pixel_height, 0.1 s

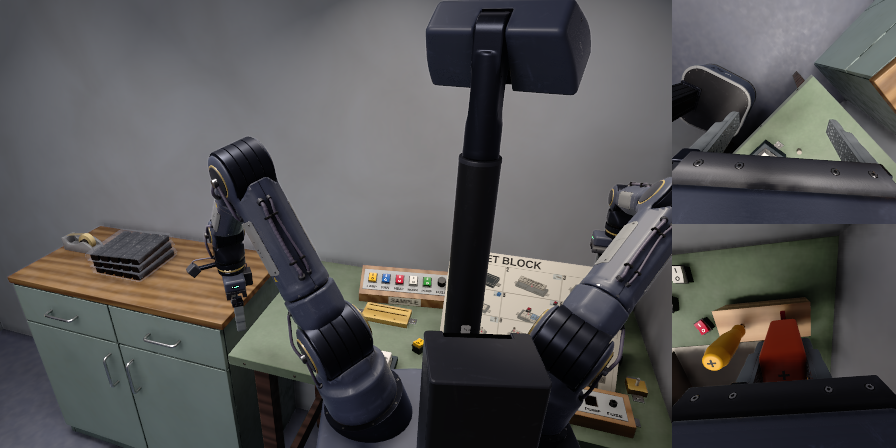R 712 692 1085, -1 100 -1, 94 0 -35, 42. L -264 697 967, 0 100 0, -32 0 95, 110. Base. Camera 877, -1 43 90, 100 3 0

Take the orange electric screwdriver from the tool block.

R607275184500500500490 L237311180 B500500500
